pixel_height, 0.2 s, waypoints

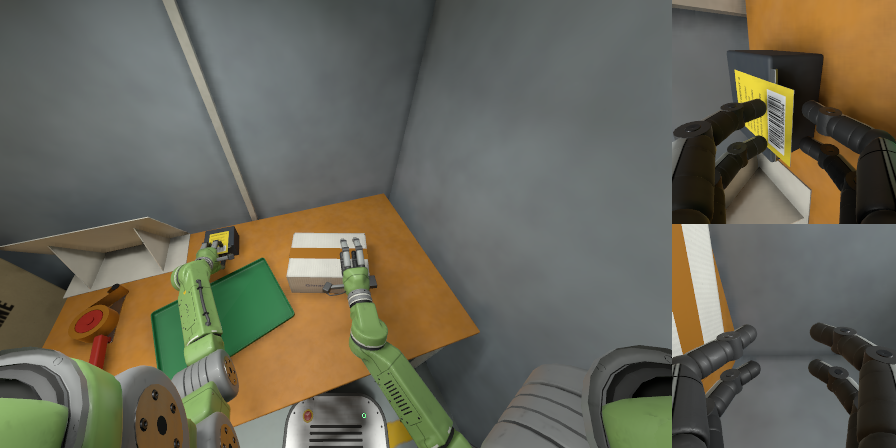R 39 554 397, -13 5 99, 0 -100 5, 45, tips 19 -30 146, 18 30 147, -18 30 147, -18 -31 147. L -468 734 508, -21 62 76, 16 79 -60, 30, tips 18 23 146, 18 -23 147, -18 -23 146, -18 23 147. Base. Head 0 48. Camera 812, 0 74 67, 100 0 0

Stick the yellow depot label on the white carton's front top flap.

R348248258501501500501t500500500i500501500m500501500r500499500 L216252078500499500499t500500500i500501500m500501500r500499500 B500501500 E495496
